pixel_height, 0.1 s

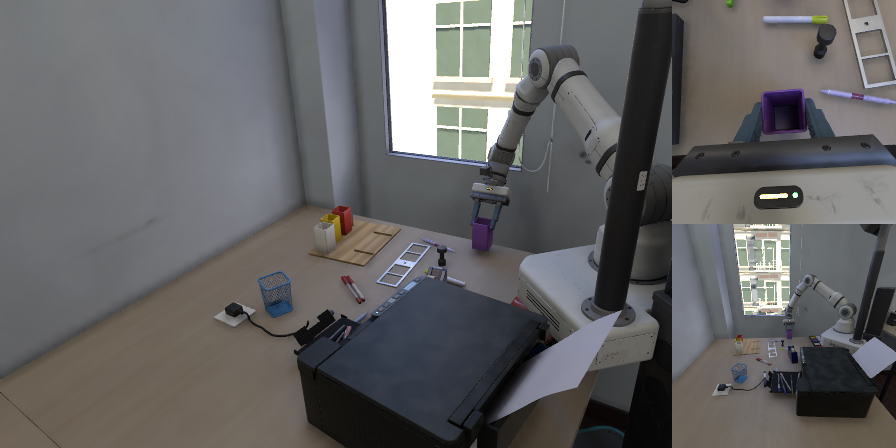R 389 688 1372, -36 79 -50, -81 0 59, 50. Base. Camera 785, -4 43 90, 100 9 0

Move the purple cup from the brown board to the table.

R482225089500500500496 B500500500
